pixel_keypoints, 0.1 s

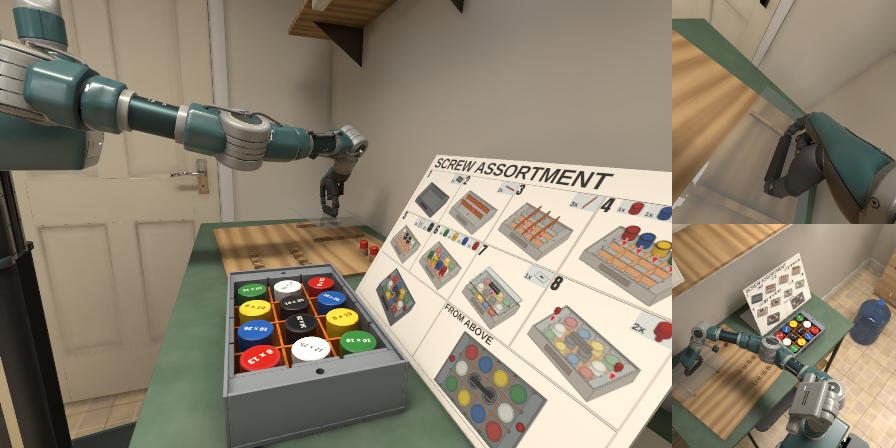R -20 -49 987, -2 97 25, -41 -23 88, 51, tips 15 2 125, 15 91 126, 6 44 63, -10 42 56, -22 41 51. Base. Camera 1162, 3 -97 -25

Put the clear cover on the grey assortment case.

R490406459493470466486465454t501518500i501482500m500500500r500500500l500500500 B500500500
